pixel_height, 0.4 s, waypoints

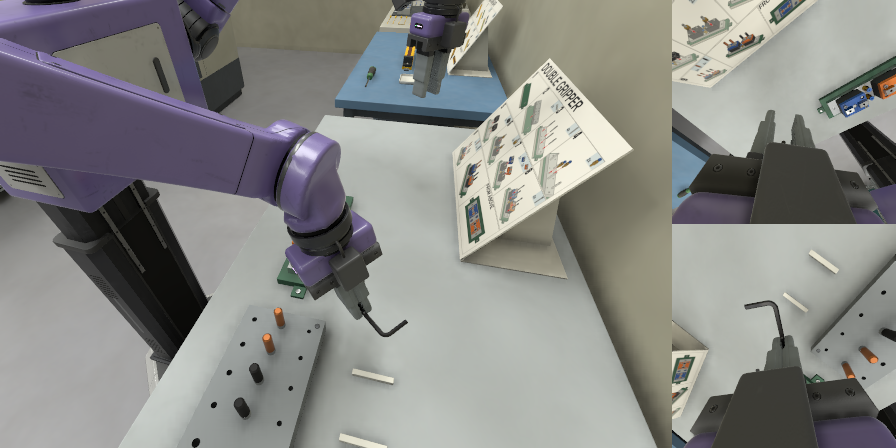R 26 360 233, 31 95 -9, -83 22 -52, 4. L 176 219 627, -1 100 -1, -84 -2 -54, 26. Base. Camera 471, 0 68 73, 100 0 0

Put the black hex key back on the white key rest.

R358350083517563522496 L426086252501500498500 B500500500
